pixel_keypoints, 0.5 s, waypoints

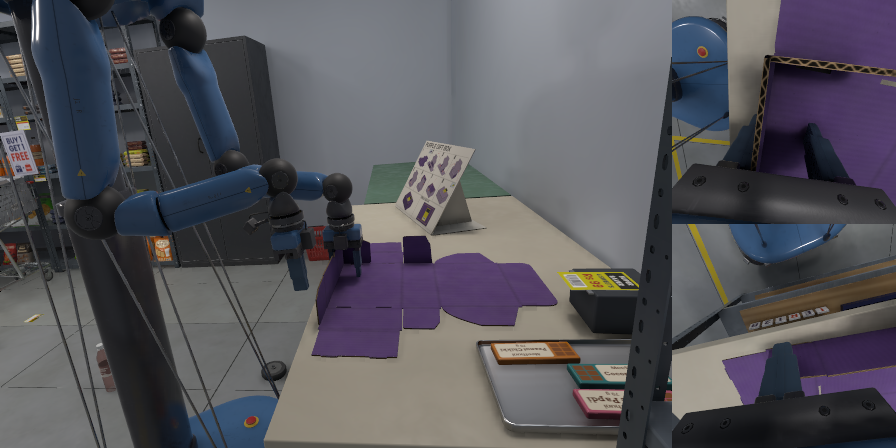R -73 124 800, 17 95 27, 18 -30 94, 0. L 29 125 1013, 12 95 28, 98 -6 -20, 50. Base. Camera 1222, -9 -95 -28

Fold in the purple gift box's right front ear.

R476536491486622487488612495 L507510503522574505499575503 B500500500
